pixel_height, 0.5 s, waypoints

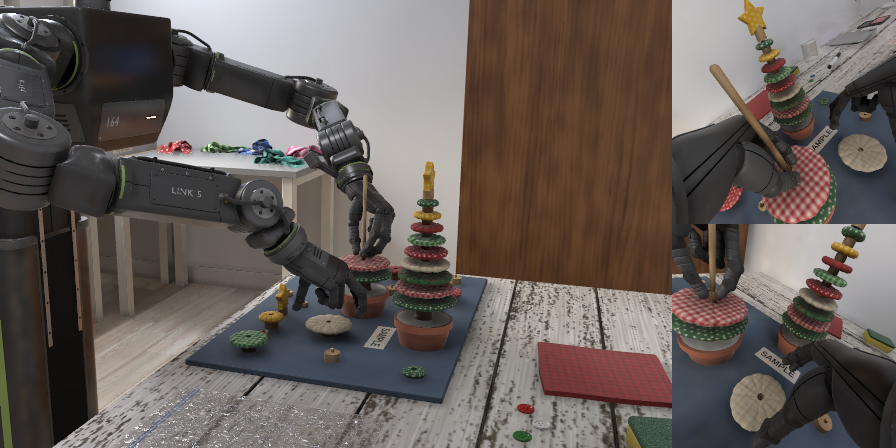R -7 348 997, 5 94 33, 99 -1 -13, 81, tips 12 -8 104, 19 86 105, 5 86 105, -8 34 56, -18 33 51. L 49 291 1116, -17 95 -27, -79 3 61, 8, tips 13 -28 104, 20 -46 105, 6 -50 106, -8 -35 50, -18 -34 45. Base. Camera 409, 0 22 98, 100 -1 0

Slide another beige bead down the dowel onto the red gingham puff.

R327305061t500499500i500500500m500501499r500501500l500500499 L362251114500500500503t500502500i500497500m500499500r500500501l500500500 B500500500
